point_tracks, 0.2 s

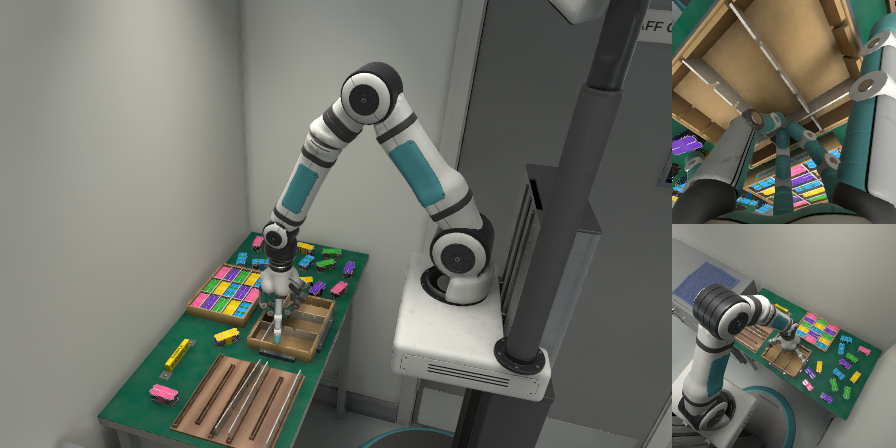R -147 230 1328, -7 85 52, -96 -20 20, 6, tips 0 -11 146, 112 -36 130, 7 7 145, -7 7 145, -112 -37 130. Base. Camera 917, 4 -86 -51
0: (279.5, 274.3, 1.266)
1: (283.5, 312.2, 1.325)
2: (274.3, 309.9, 1.330)
3: (0.000, -0.011, 0.146)
4: (0.112, -0.036, 0.130)
5: (0.007, 0.007, 0.145)
6: (-0.007, 0.007, 0.145)
7: (-0.112, -0.037, 0.130)
base: (0.000, 0.000, 0.000)

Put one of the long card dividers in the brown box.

0: (280.7, 275.4, 1.265)
1: (286.2, 313.5, 1.323)
2: (275.4, 311.0, 1.329)
4: (0.113, -0.037, 0.129)
5: (0.006, 0.012, 0.148)
6: (-0.006, 0.012, 0.148)
